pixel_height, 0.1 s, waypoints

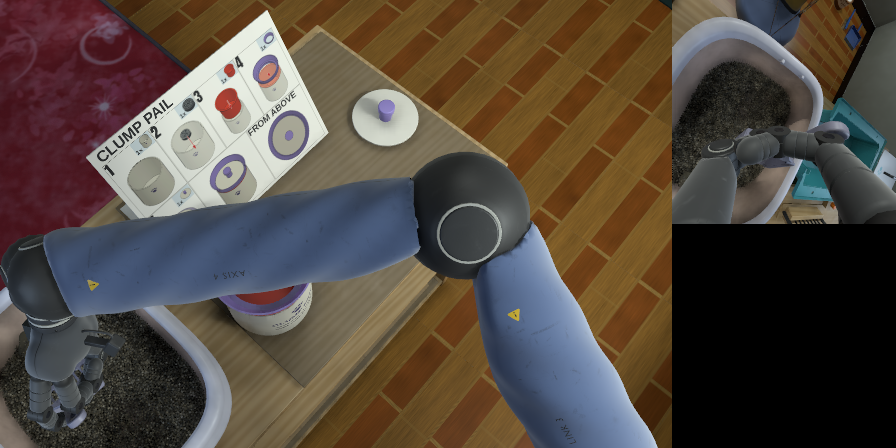R -363 928 129, -5 89 -45, -24 -45 -86, 0, tips 0 -4 166, 15 -26 117, -15 31 178. Base. Camera 1173, 0 92 40, 100 0 0

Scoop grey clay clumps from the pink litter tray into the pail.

R073398266483500480500t500507496i500500500m500483495 B500500500
